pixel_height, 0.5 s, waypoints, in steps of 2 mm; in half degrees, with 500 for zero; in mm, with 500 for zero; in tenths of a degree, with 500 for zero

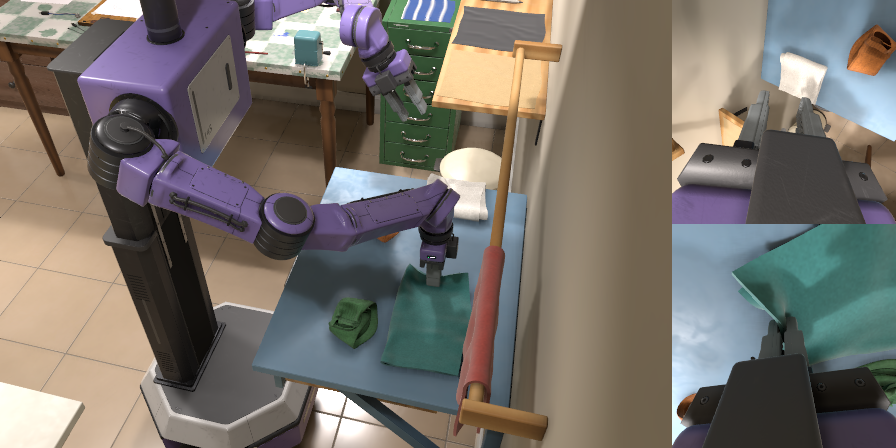R 178 1056 917, 4 100 -6, -26 -4 -96, 8. L 137 775 1140, 51 85 -14, -82 53 22, 35. Base. Camera 1865, -2 70 72, 100 3 0

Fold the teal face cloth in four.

R434270424506500498501 L411109545 B500500500
